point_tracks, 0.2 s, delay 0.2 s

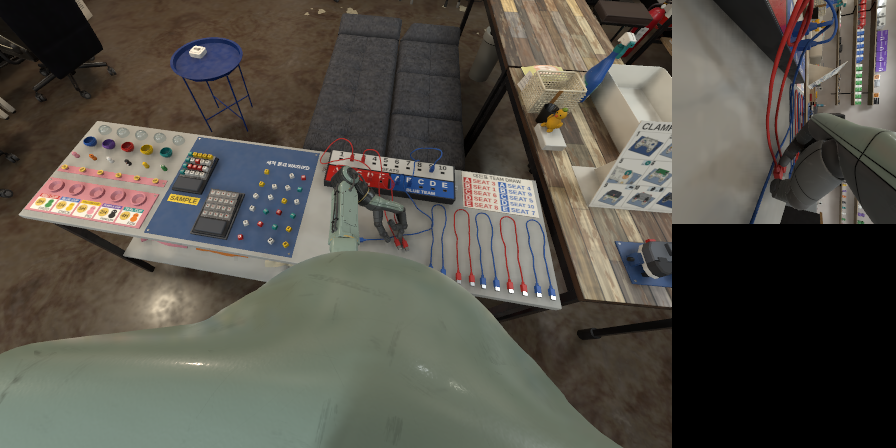R 198 41 928, 24 94 26, 96 -27 8, 11, tips 19 35 148, 20 78 150, 8 52 89, -13 48 80. Base. Camera 861, 0 -47 -88
0: (385.9, 201.5, 0.897)
1: (388.2, 236.1, 0.926)
2: (396.8, 233.7, 0.929)
3: (0.019, 0.035, 0.148)
4: (0.020, 0.078, 0.150)
5: (0.008, 0.052, 0.089)
6: (-0.013, 0.048, 0.080)
base: (0.000, 0.000, 0.000)

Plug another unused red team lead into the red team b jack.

0: (387.5, 202.4, 0.899)
1: (389.8, 236.9, 0.929)
2: (398.3, 234.4, 0.932)
6: (-0.013, 0.048, 0.079)
